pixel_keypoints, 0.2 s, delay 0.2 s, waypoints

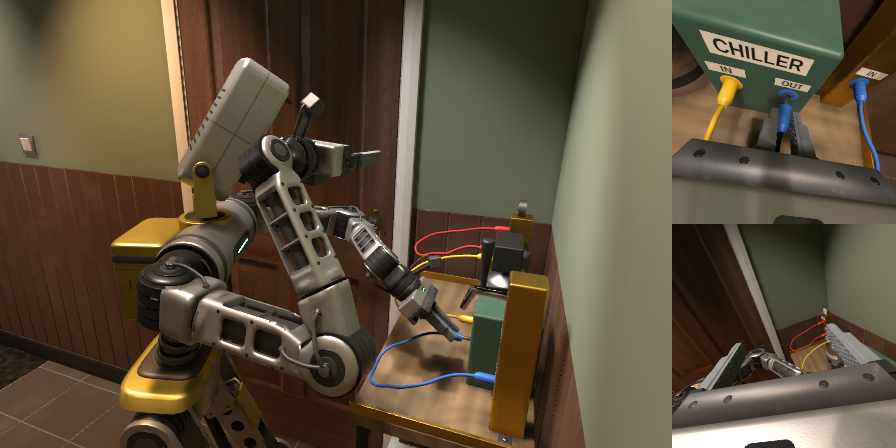R 18 -129 796, 56 -20 80, 82 23 -52, 110. L 247 231 952, 71 70 -7, -38 29 -88, 16. Base. Camera 621, 0 -95 -32

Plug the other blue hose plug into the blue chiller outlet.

R468399499 L583601492623665499625658484 B500500500
